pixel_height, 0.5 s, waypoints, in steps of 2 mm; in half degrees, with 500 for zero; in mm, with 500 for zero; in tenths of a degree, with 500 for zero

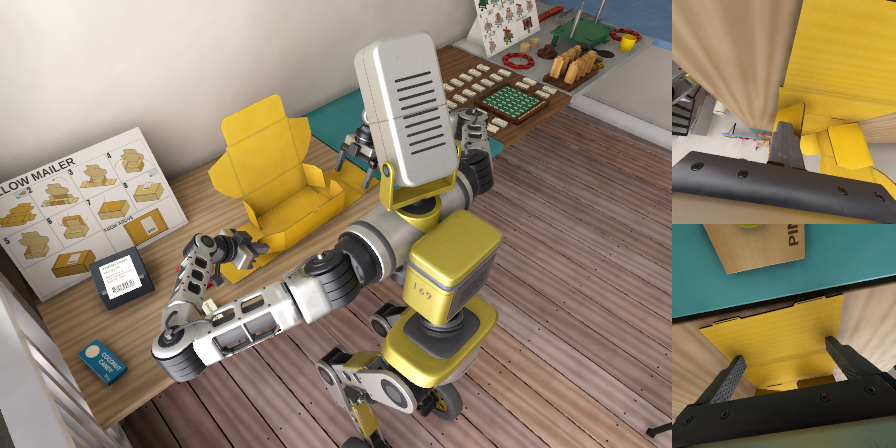R 40 976 1147, -31 90 -30, 70 0 -71, 110. L -204 939 814, 57 61 55, -67 -6 74, 0. Base. Camera 1773, -1 72 69, 100 1 0

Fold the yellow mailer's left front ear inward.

R351179391500500499501 L275229413511508488500 B500500500
